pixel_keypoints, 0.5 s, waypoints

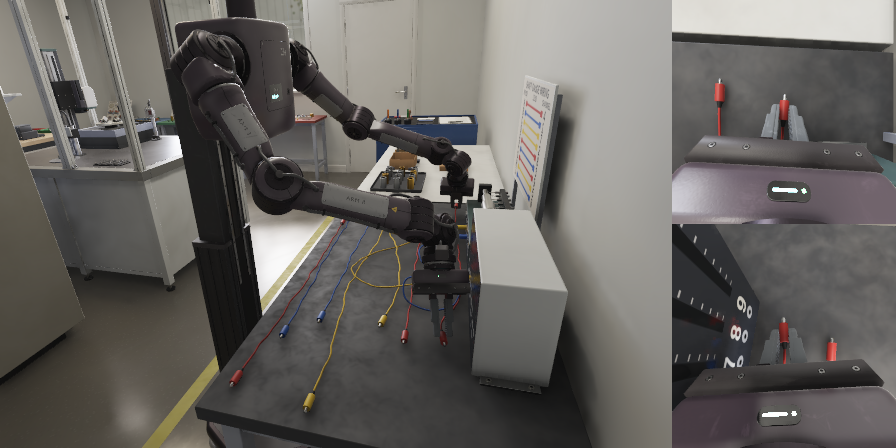R 215 215 778, -1 97 -26, -100 1 10, 13. L 444 -72 1428, 21 60 77, 94 8 -32, 13. Base. Camera 551, -5 -92 -39

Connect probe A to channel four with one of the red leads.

R589536519607618525599621516 L610422484619459478614457479 B500500500
